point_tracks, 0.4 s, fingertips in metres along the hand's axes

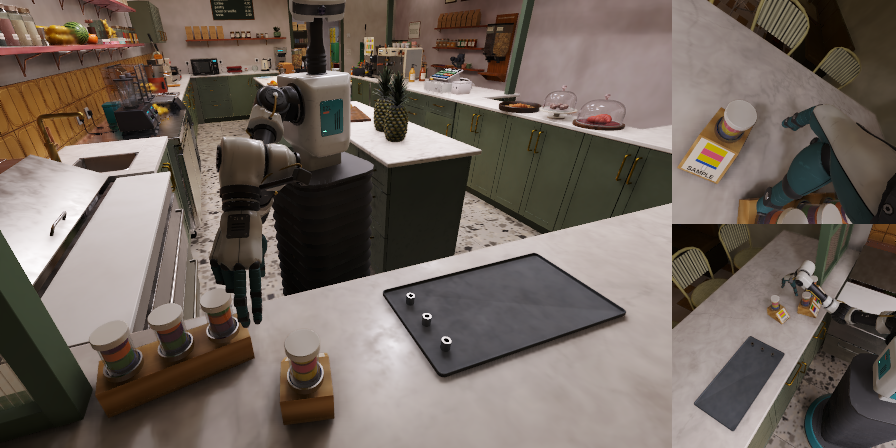R -132 115 561, 2 88 48, 7 48 -88, 96, tips 15 -12 123, 23 101 126, 6 107 125, -10 41 65, -22 39 59. Base. Camera 580, -2 -88 -48
0: (244.7, 229.2, 0.504)
1: (260.0, 271.0, 0.612)
2: (250.3, 317.0, 0.510)
3 thumb: (0.015, -0.012, 0.123)
4 index: (0.023, 0.101, 0.126)
5 middle: (0.006, 0.107, 0.125)
6 ring: (-0.010, 0.041, 0.065)
7 little: (-0.022, 0.039, 0.059)
base: (0.000, 0.000, 0.000)

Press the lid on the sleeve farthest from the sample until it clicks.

0: (278.4, 225.7, 0.516)
1: (287.4, 267.1, 0.624)
2: (283.6, 311.4, 0.522)
4 index: (0.024, 0.105, 0.124)
7 little: (-0.022, 0.040, 0.059)
